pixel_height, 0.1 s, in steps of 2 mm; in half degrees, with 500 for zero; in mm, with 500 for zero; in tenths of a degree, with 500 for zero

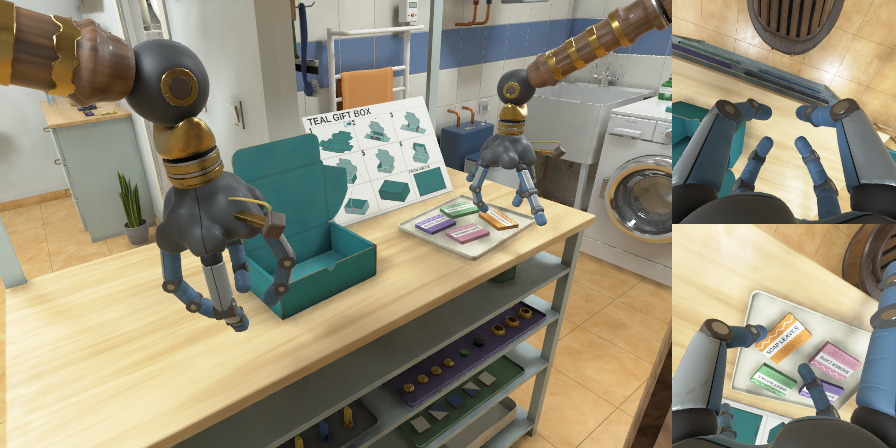R 397 459 1011, 0 100 0, -96 0 -27, 71, tips 0 -46 179, 146 0 157, 0 45 179, -146 0 158. L -140 340 472, 11 99 8, 13 7 -99, 55, tips 0 37 179, 37 0 179, 0 -38 179, -37 0 179. Base. Camera 1377, -2 44 90, 100 4 0

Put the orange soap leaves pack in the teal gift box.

R499205455500500500501t500500500i500500500m500500500r499500500 L240299518500500500501t500500500i500500501m500500500r501500500 B500500500
